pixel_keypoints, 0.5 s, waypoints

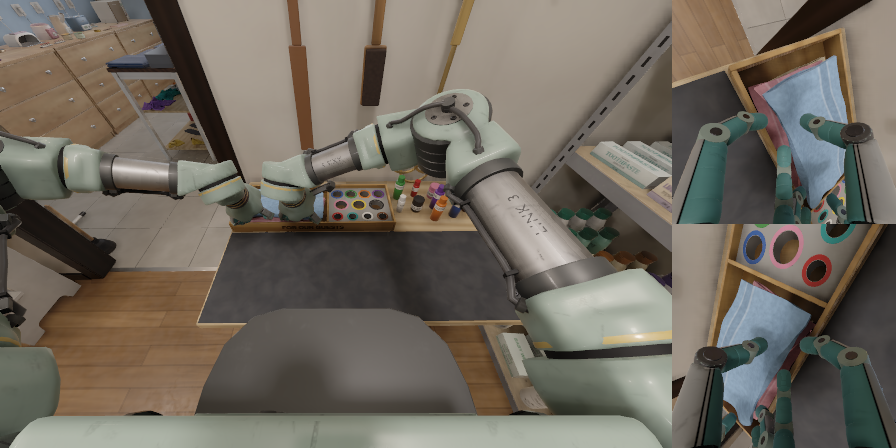R -94 -34 651, 2 20 98, -11 97 -20, 43, tips 0 -30 147, 26 15 147, -26 15 147. L -232 -34 652, -5 19 98, -18 -97 18, 42, tips 0 29 147, 26 -15 147, -25 -14 147. Base. Head 0 49. Camera 540, 0 -66 -75

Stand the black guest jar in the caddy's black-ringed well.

R462440469470453477467488460t500498500i501501500m499501500 L398441469415454477415489460t500501500i501499500m498499500 B500500500
